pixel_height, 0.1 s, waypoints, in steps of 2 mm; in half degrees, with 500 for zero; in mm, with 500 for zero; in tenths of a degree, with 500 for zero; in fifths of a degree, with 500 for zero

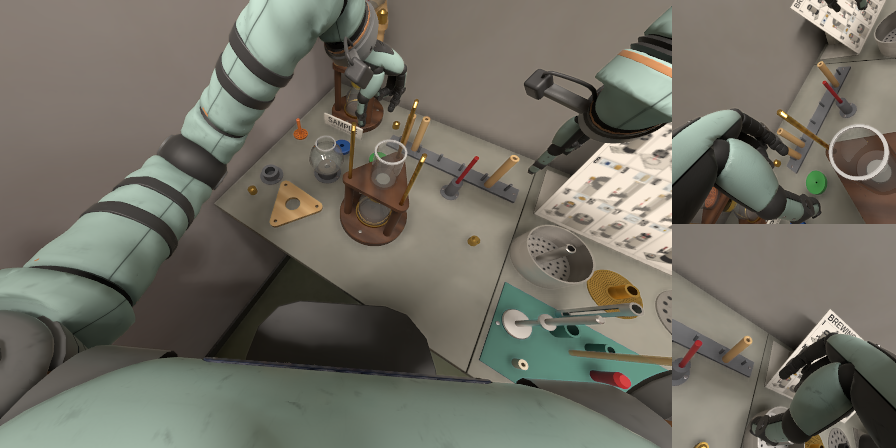R 333 280 249, 0 100 -1, 80 1 60, 30, tips 13 10 104, 13 68 106, 5 37 62. L 68 258 332, 1 100 -1, -83 0 -55, 33, tips 13 -6 105, 13 -68 105, 5 -36 62. Base. Head 4 55. Camera 1321, -1 90 43, 100 1 0

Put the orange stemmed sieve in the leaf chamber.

R546158521500501500501t500500500i500499500m500500499 L353104517500493500483t500486500i500509500m500500501 B500499501
